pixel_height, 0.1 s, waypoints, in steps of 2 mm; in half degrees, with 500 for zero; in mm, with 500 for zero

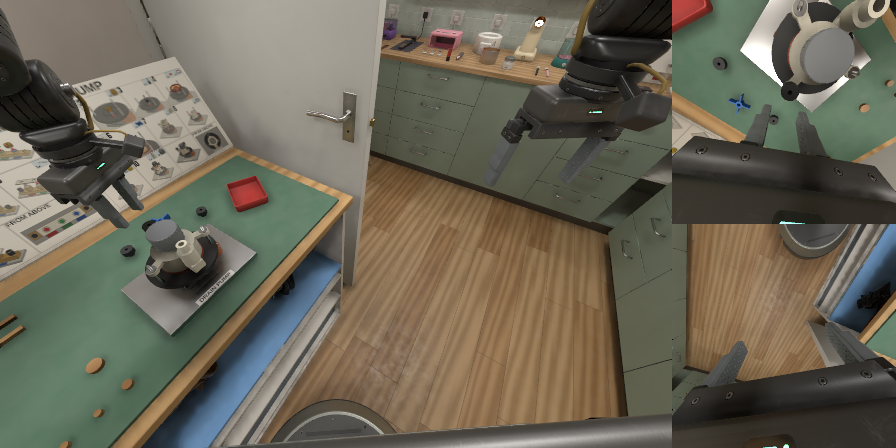R 296 235 313, 0 100 0, -100 0 -6, 110. L -388 336 332, -1 100 0, -8 0 -100, 36. Camera 1360, 0 74 67, 100 0 0

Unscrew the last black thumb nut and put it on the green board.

R529174562500500500500 L132208519499548499500
